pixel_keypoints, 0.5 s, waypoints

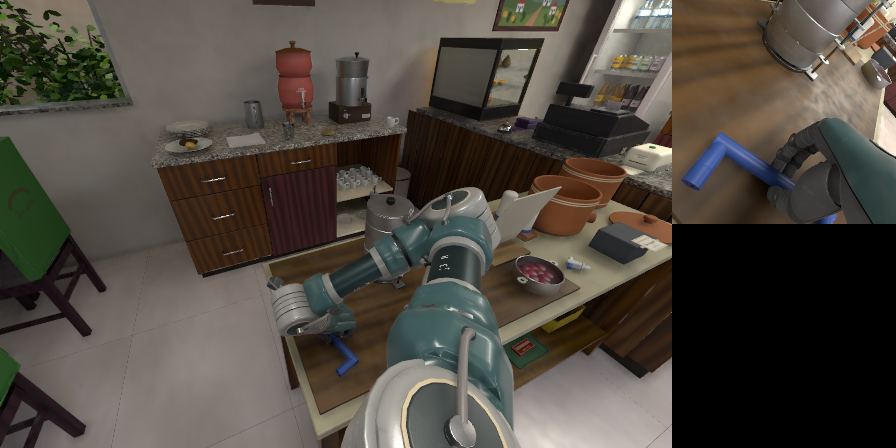R -8 269 668, 0 83 56, 76 -37 54, 13, tips 15 32 124, 24 60 125, 6 60 125, -9 41 57, -21 41 52. Base. Head -66 34. Camera 624, 0 -82 -57

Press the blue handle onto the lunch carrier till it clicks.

R496600470493656478499648468t502517494i499493497m499492497r499501499l500501499 B500500500 E501500
